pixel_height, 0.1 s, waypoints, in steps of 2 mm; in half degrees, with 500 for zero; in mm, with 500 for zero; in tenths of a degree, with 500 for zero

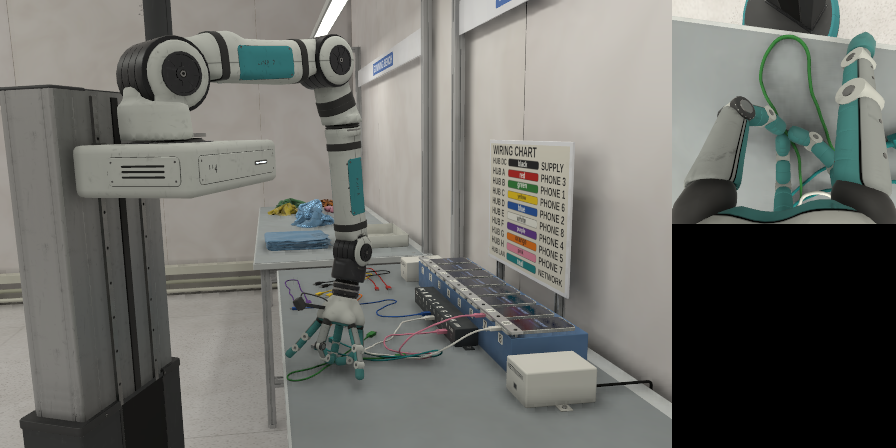R -21 498 1177, -20 95 -26, 59 33 74, 7, tips 0 -10 130, 99 -32 141, 8 9 131, -8 9 131, -93 -30 143. Base. Camera 1366, 0 16 99, 100 3 0

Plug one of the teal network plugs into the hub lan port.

R325368433500502500498t500500500i503499498m498499499r502499499l500500500 B500500500
